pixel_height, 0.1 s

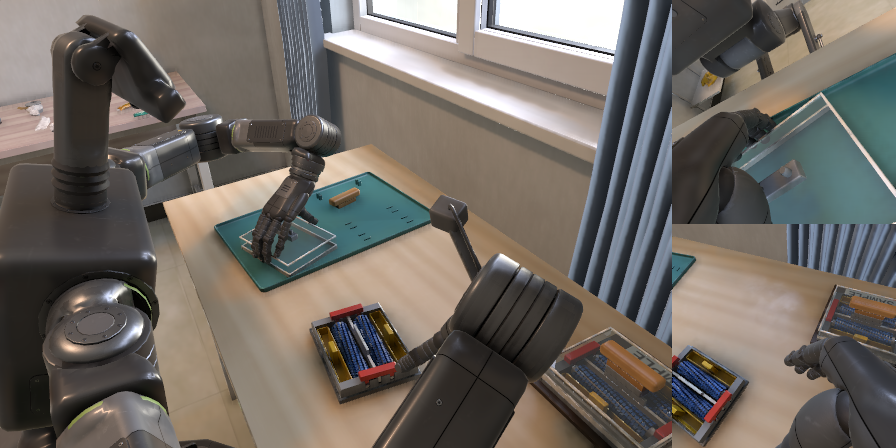R 83 435 413, -51 78 36, 80 28 52, 96, tips 15 -12 123, 21 106 124, 4 106 125, -13 107 122, -28 104 102. L -154 574 873, 0 100 0, 72 0 69, 96, tips 16 31 112, 21 -119 116, 4 -114 121, -12 -115 117, -28 -102 103. Base. Camera 600, -5 53 85, 100 9 0

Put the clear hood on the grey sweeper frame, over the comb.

R444350165 L285240025t499494503i500504502m500502501r500501501l499494496 B500500500
